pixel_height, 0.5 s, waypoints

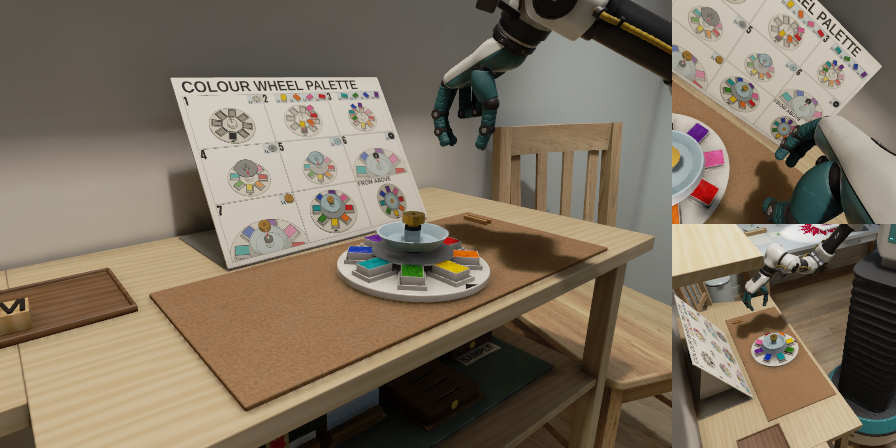R 185 79 686, 0 100 0, -61 0 79, 42, tips 15 18 124, 24 75 125, 6 75 125, -10 40 66, -22 39 59. Base. Camera 256, 0 29 96, 100 1 0

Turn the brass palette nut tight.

done
